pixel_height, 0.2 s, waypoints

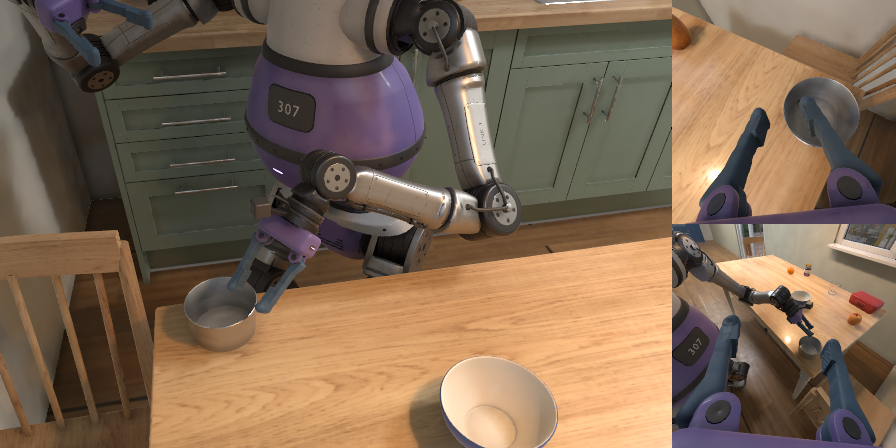R -326 323 879, 85 31 -43, -49 19 -85, 100. L -117 611 620, -53 65 -54, -79 -14 60, 40. Camera 711, 1 61 79, 100 -1 0

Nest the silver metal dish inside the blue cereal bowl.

R119036388 L248308072500500501490
